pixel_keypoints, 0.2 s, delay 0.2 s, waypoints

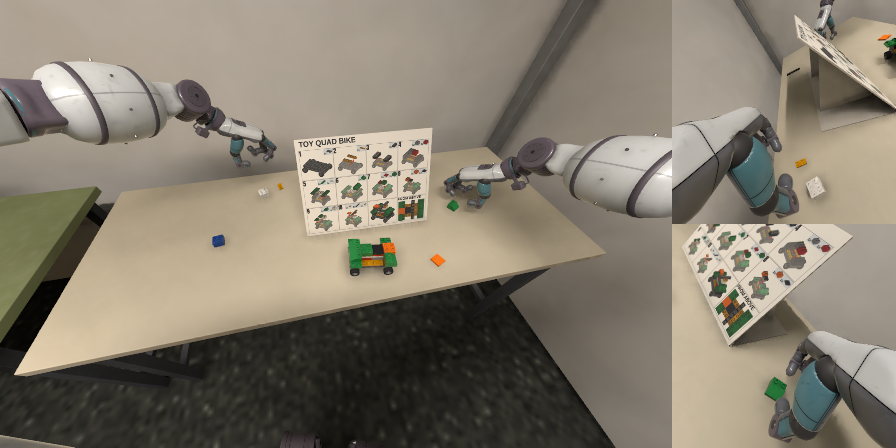R 443 -86 797, 1 63 77, -68 -56 47, 26, tips 24 26 133, 25 90 135, 9 54 92. L -274 -212 781, 0 62 78, -86 40 -32, 25, tips 24 -26 133, 25 -90 135, 9 -54 92. Base. Head 6 51. Camera 607, 0 -63 -77

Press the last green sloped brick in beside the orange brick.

R629431544623476536609463541t500500500m500500500 L410360499415411500427405499t500500500i500500500m500500500 B500500500 E498500
